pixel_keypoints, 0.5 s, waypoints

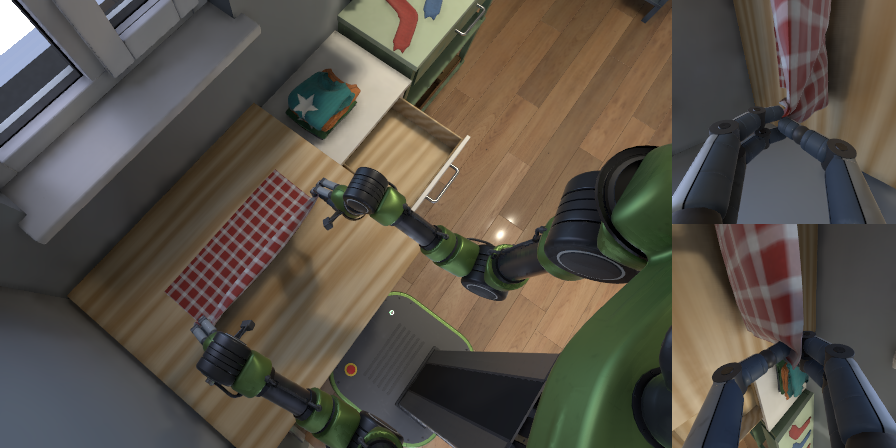R -40 -78 1051, -61 -24 75, -51 -61 -61, 0, tips 0 -2 141, 12 5 145, -12 5 144. L -302 241 948, -59 -23 77, 41 74 53, 0, tips 0 2 140, 12 -9 145, -12 -2 143. Base. Camera 1918, 3 -28 -96

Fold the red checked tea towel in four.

R528491527499480525496472526t500515492i500485492m500486493 L408712531390679529386671529t500486492i500517492m500509495 B501500500
